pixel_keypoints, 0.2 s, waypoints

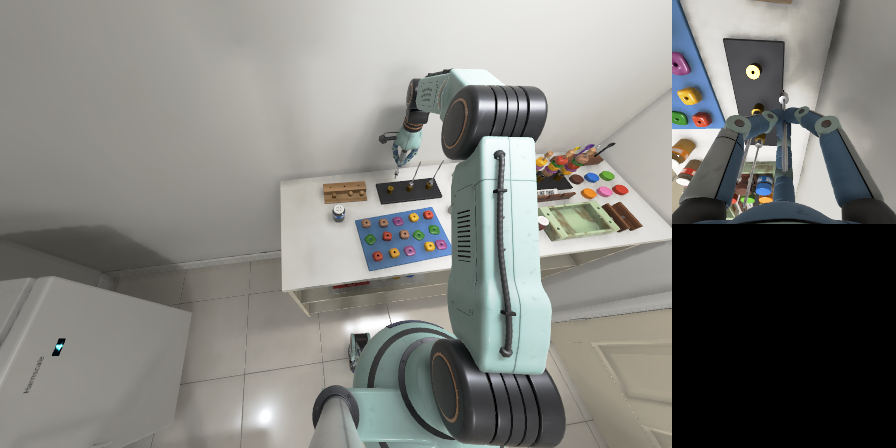R 239 -231 830, 1 49 87, 34 -82 46, 0, tips 0 -8 146, 7 4 147, -7 4 147. Base. Camera 731, 0 -49 -87

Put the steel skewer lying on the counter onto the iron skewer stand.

R572365492563408496563405490t500506497i490495494m509494494
